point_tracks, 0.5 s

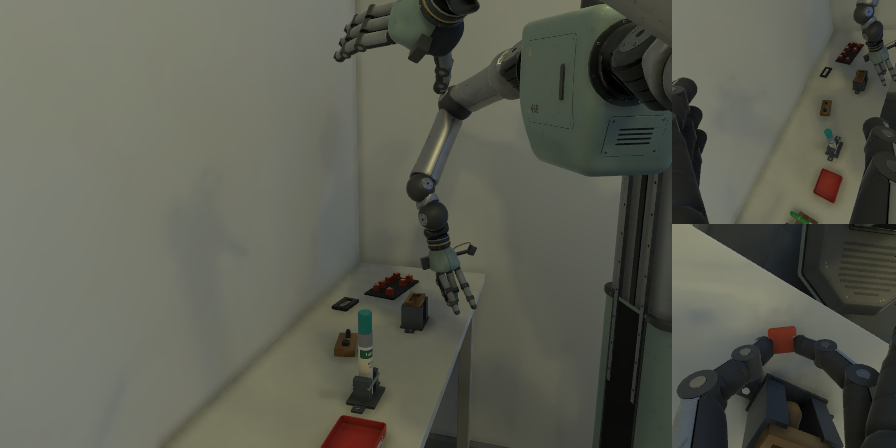R 305 200 1538, 23 95 20, 23 15 -96, 12, tips 0 -16 144, 23 91 139, 0 13 146, -23 89 140. L 83 -227 811, -27 19 94, 91 37 19, 126, tips 0 76 145, 23 -74 147, 0 -74 147, -23 -74 147. Base. Camera 636, -3 -97 -25
0: (440.7, 255.6, 1.514)
1: (447.0, 296.3, 1.553)
2: (452.0, 299.6, 1.523)
3: (0.000, -0.016, 0.144)
4: (0.023, 0.091, 0.139)
5: (0.000, 0.013, 0.146)
6: (-0.023, 0.089, 0.140)
10: (430.2, 16.7, 0.697)
11: (439.2, 83.7, 0.824)
12: (346.8, 39.3, 0.797)
13: (0.000, 0.076, 0.145)
14: (0.023, -0.074, 0.147)
15: (0.000, -0.074, 0.147)
16: (-0.023, -0.074, 0.147)
base: (0.000, 0.000, 0.000)

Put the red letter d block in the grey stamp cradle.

0: (463.7, 254.0, 1.526)
1: (449.9, 296.2, 1.545)
2: (453.4, 298.2, 1.526)
3: (0.000, -0.005, 0.140)
4: (0.023, 0.088, 0.140)
5: (0.000, -0.004, 0.138)
6: (-0.023, 0.082, 0.143)
10: (430.3, 16.9, 0.697)
11: (439.1, 83.9, 0.824)
12: (346.7, 39.5, 0.797)
